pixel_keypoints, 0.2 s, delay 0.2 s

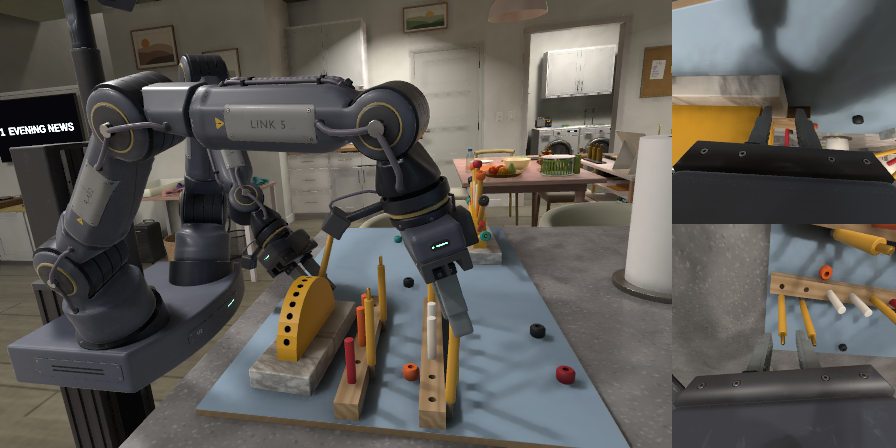R 131 100 456, 36 90 25, -2 -26 96, 30. L -24 122 762, 67 72 -16, 47 -25 85, 30. Base. Camera 361, -7 -97 -25

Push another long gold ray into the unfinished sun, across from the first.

R585534519624694520611658518 L444527500493590500479605500 B500500500
